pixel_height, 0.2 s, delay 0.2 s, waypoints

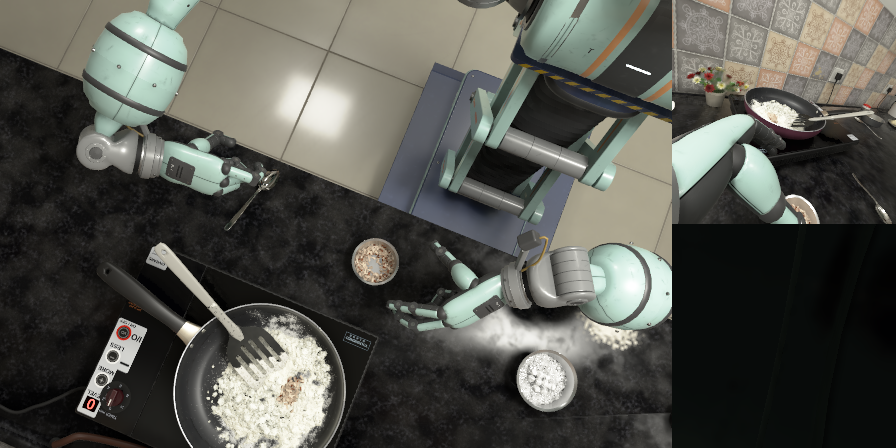R -136 963 272, 62 68 39, 71 -26 -66, 32, tips 16 15 109, 16 79 109, 6 44 74, -10 41 66. L 121 964 79, -64 62 45, 57 -1 82, 96, tips 16 9 124, 23 -102 125, 7 -102 125, -10 -40 66. Camera 1111, 0 99 17, 100 0 0

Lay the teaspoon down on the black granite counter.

done
